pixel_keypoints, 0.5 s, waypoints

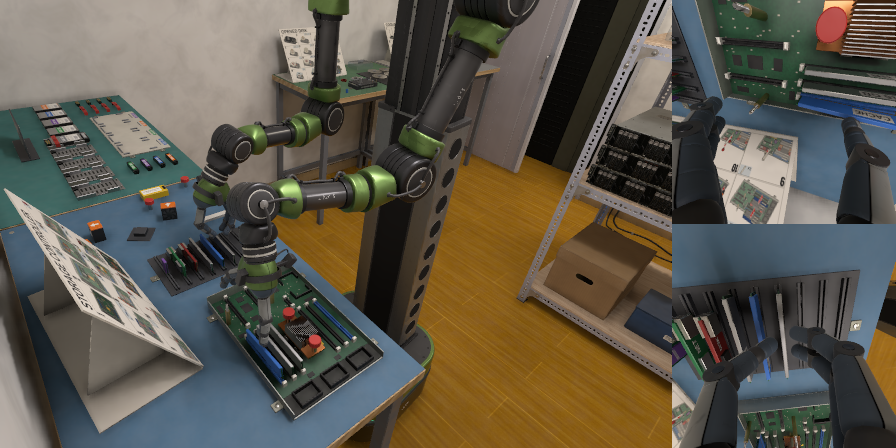R -304 16 1062, -3 80 60, 77 -36 53, 13, tips 0 -16 145, 12 14 146, -12 15 147. L -179 169 817, -34 70 63, 57 68 -46, 126, tips 0 75 146, 12 -74 146, -12 -74 146. Base. Camera 702, 7 -82 -57

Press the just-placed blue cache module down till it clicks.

R375450499376513497390504501t500501500i500500500m500500500 L423569500427668502394586498t500500500i500500500m500501500
